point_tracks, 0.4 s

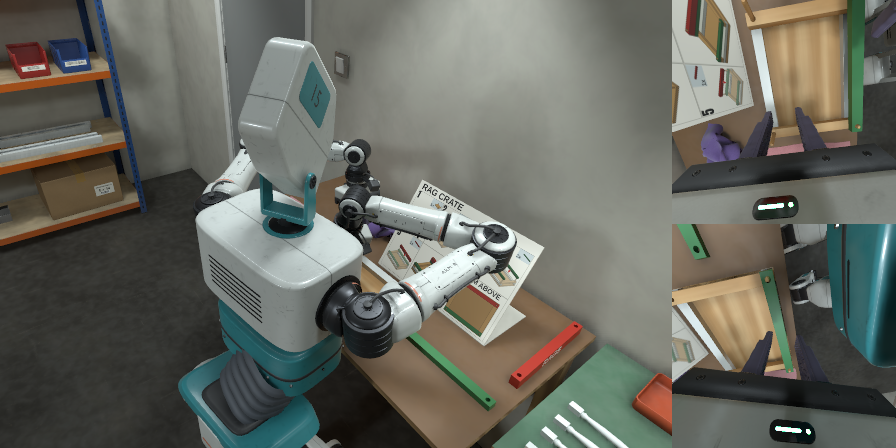R -14 133 1215, -22 69 69, -94 5 -35, 42. L 63 34 1383, 2 87 49, -80 31 -52, 42. Base. Camera 941, 4 -83 -56
0: (340.2, 243.4, 1.132)
1: (340.9, 273.0, 1.225)
2: (318.4, 275.1, 1.204)
10: (356.6, 197.9, 1.325)
11: (348.3, 237.8, 1.367)
12: (364.5, 231.0, 1.400)
base: (0.000, 0.000, 0.000)

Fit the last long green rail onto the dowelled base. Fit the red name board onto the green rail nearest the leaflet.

0: (356.1, 242.2, 1.072)
1: (357.1, 280.7, 1.149)
2: (330.9, 277.1, 1.139)
10: (372.1, 217.8, 1.270)
11: (364.8, 260.3, 1.304)
12: (382.1, 252.5, 1.337)
